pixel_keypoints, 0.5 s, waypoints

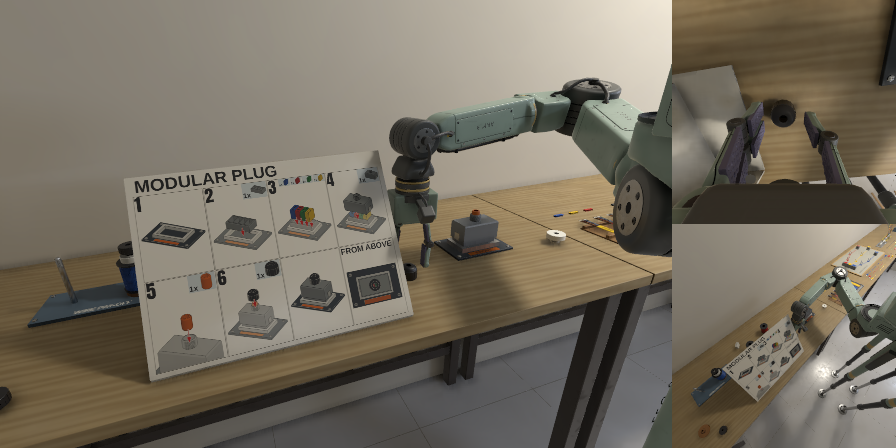R 150 74 716, 5 92 38, 99 -10 12, 52. Base. Camera 390, -5 -92 -38

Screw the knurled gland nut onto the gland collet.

R574482508561564511583560506 B500500500
